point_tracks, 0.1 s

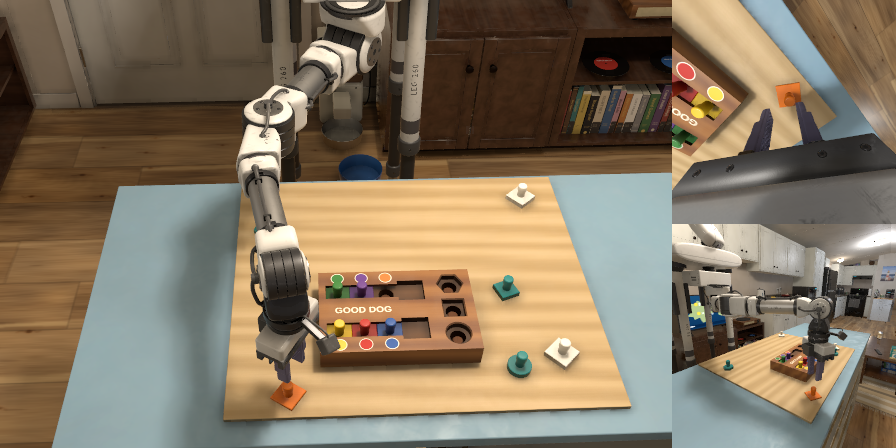R -72 227 1191, 1 71 71, -48 62 -62, 34. Base. Camera 1093, 0 -71 -71
0: (286.3, 318.1, 1.106)
1: (298.6, 351.8, 1.207)
2: (281.6, 376.4, 1.174)
base: (0.000, 0.000, 0.000)

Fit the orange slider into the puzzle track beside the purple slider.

0: (282.0, 329.1, 1.116)
1: (295.5, 362.3, 1.217)
2: (276.6, 386.0, 1.185)
